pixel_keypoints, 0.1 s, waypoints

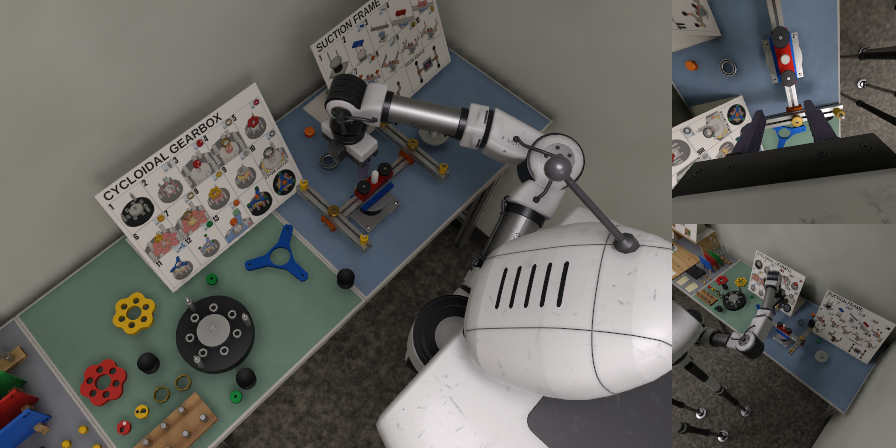R 32 -125 1168, 6 42 90, 71 62 -34, 54. Base. Camera 1227, 1 -45 -89

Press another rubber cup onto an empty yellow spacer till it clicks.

R502426485496449489520484488 B500500500
